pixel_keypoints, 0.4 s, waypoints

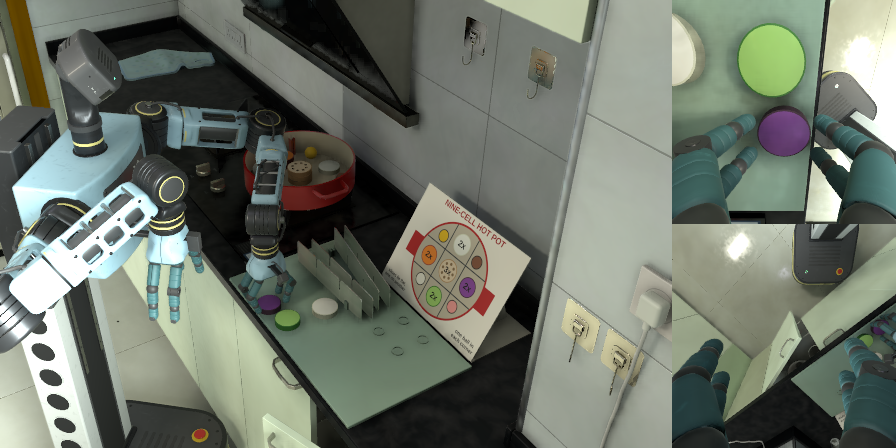R -274 112 1359, 0 81 58, 18 -57 80, 112, tips 19 -66 131, 19 66 131, -19 66 131, -19 -66 131. L -155 171 1803, 0 82 58, -85 30 -43, 55, tips 19 36 131, 19 -35 131, -19 -35 131, -19 36 131. Base. Camera 1213, 0 -82 -58

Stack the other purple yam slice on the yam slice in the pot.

Rt500500500i500500500m500500500r500500500 L429552503419622504445606502t500498500i500502500m500502500r500498500 B500500500
